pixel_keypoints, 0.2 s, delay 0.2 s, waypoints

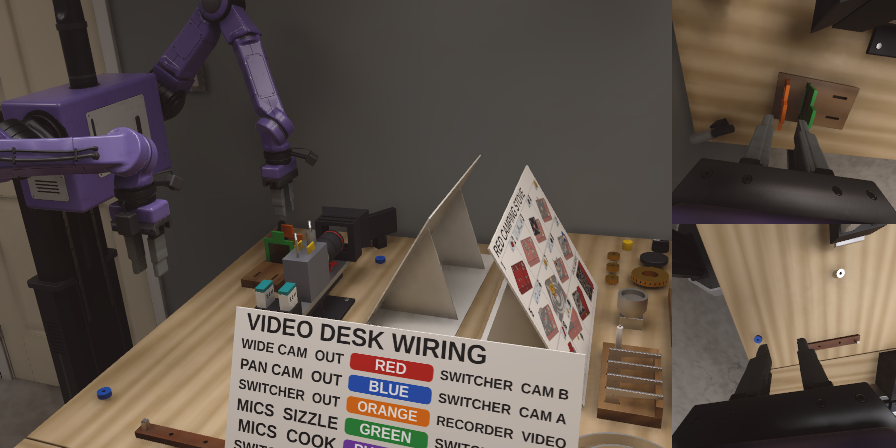R -332 76 1230, 7 93 37, 92 8 -39, 36. L -131 -39 1735, 8 92 37, -43 37 -82, 30. Base. Camera 755, -8 -92 -37

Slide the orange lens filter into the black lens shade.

R303468500302559500327564500 L442412502443485502452475502 B500500500
